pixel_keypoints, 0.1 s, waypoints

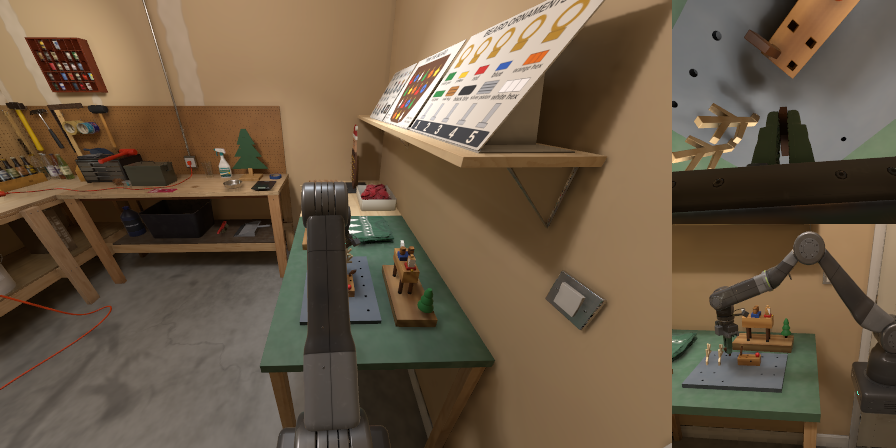R 13 164 964, -3 88 47, -68 33 -66, 7. Base. Camera 693, 0 -88 -47

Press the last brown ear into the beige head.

R505523473505558472504561477 B500500500
